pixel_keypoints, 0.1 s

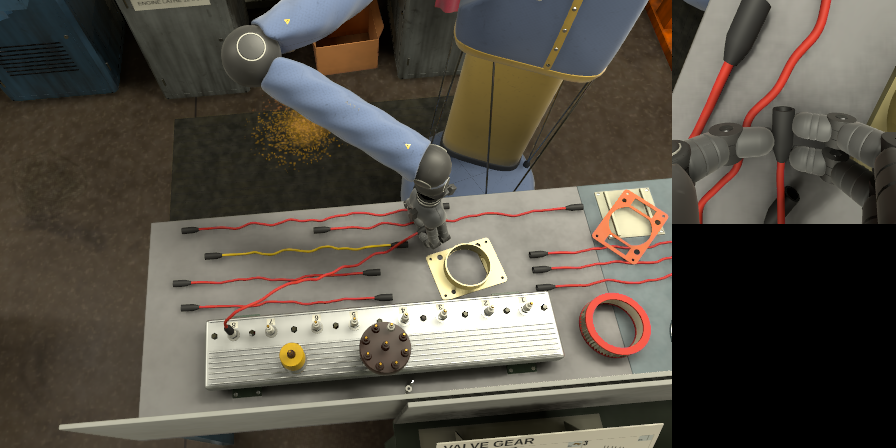R 235 18 1459, 8 45 89, 52 74 -42, 13, tips 0 -20 158, 15 15 160, -15 16 160. Base. Camera 1350, -3 -41 -91

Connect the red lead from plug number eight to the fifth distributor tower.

R589477502581501503591517501t500499501i500502500m500496500
